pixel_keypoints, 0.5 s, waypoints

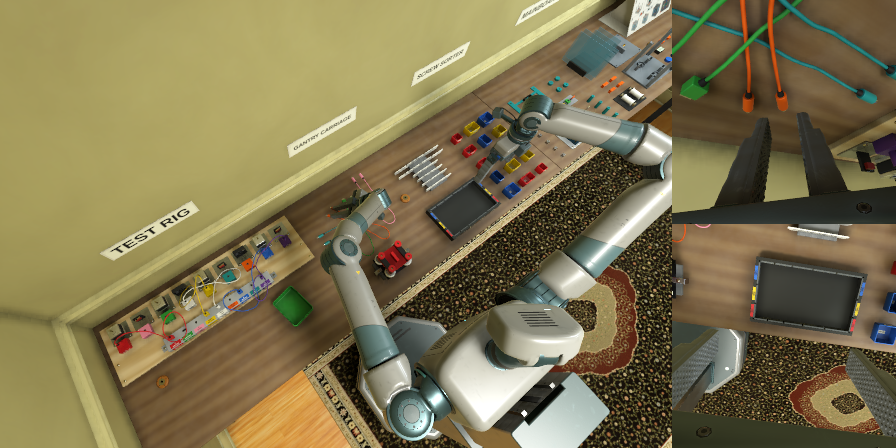R 519 -185 1119, 0 40 91, 81 -54 24, 128. L -4 -49 1438, -64 15 76, -25 89 -39, 27. Base. Camera 1353, 0 -40 -92

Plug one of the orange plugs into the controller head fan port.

R672382500 L514477523494493522496478522 B500500500
